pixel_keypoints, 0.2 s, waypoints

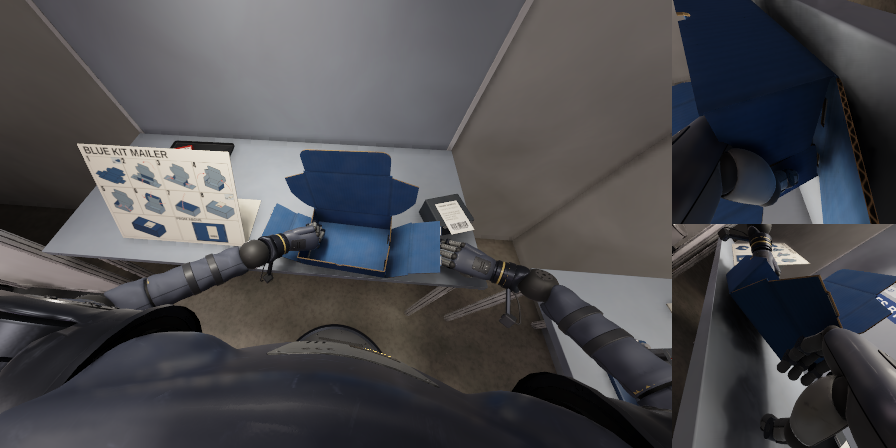R 296 105 656, -39 -3 92, -83 -42 -36, 46, tips 15 17 124, 21 78 125, 4 77 125, -13 79 122, -27 80 109. L -71 14 727, 18 -48 86, -98 -17 11, 0, tips 14 -39 124, 22 -52 125, 6 -50 123, -10 -43 56, -22 -42 51. Base. Camera 670, 0 -52 -86

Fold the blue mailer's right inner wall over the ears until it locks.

R646571499610562495598551497t500500500i500500500m500500500r500500500 L467539515475505510481507510t507459476i496519490m499514491r500500500l500500500
